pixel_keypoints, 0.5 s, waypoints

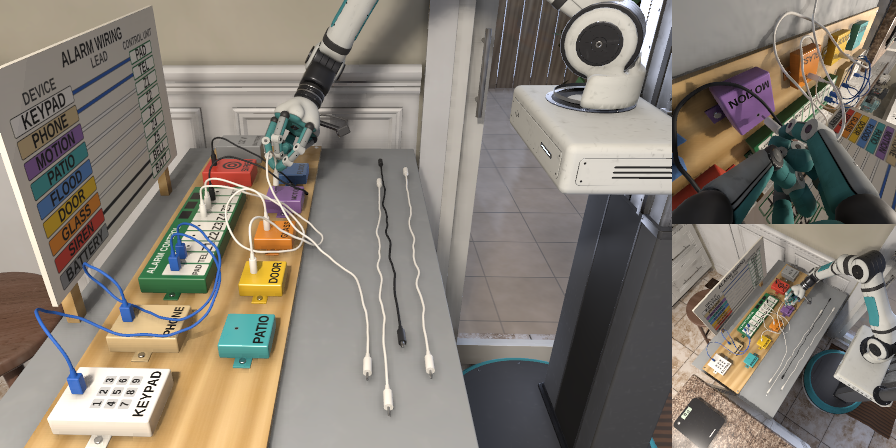R -119 -120 1102, -38 89 -24, -80 -45 -40, 16, tips 0 32 87, 6 -5 143, -4 -9 126, -5 2 142, 18 5 103. Base. Camera 1377, -1 -87 -49

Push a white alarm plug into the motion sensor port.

R461341497448424504430410502t500496513i487507490m492493486r511492491l502502490 B500500500
